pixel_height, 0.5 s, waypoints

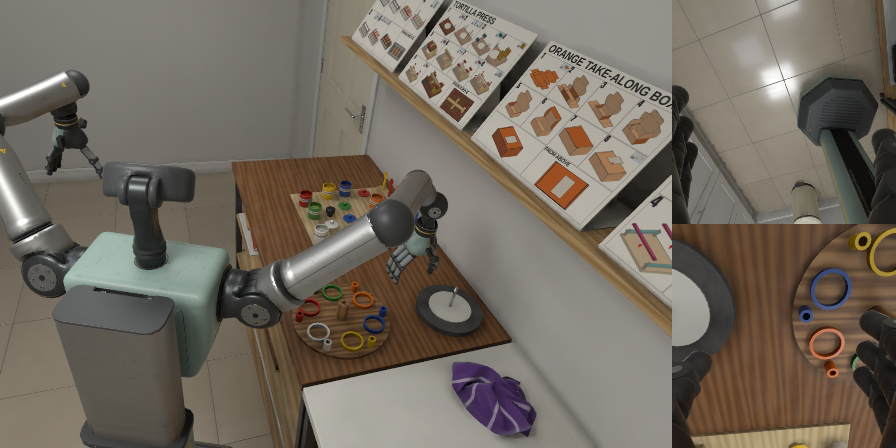R 329 886 1040, -3 100 -1, -95 -4 -32, 107, tips 0 -64 146, 23 61 147, 0 61 147, -23 61 147. L -691 785 1250, 0 100 0, 100 0 -9, 126, tips 0 76 145, 23 -74 147, 0 -74 147, -23 -74 147. Base. Camera 1104, 7 58 81, 99 -12 0

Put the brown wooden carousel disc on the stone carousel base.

R443270202500500499468t500513499i500479499m500479499r500479499 L077170319500500500500 B500500500
